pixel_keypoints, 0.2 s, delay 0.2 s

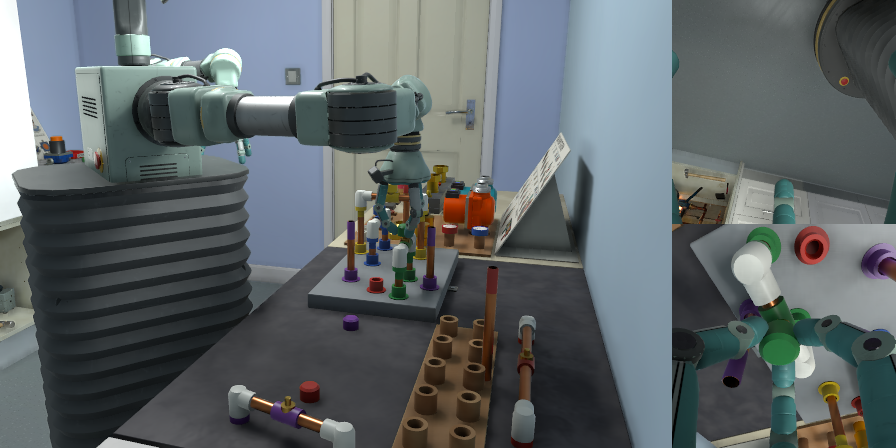R 129 8 1128, 1 97 24, -32 -23 92, 21, tips 0 -21 146, 14 8 145, -16 9 145. L -292 -189 1631, 0 97 25, 53 21 -82, 142, tips 0 82 147, 71 -41 147, -71 -41 147. Base. Camera 441, 0 -97 -25

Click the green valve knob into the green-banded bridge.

R567416501569511507564507495t500527485i472482479m529480478 L392331500 B500500500
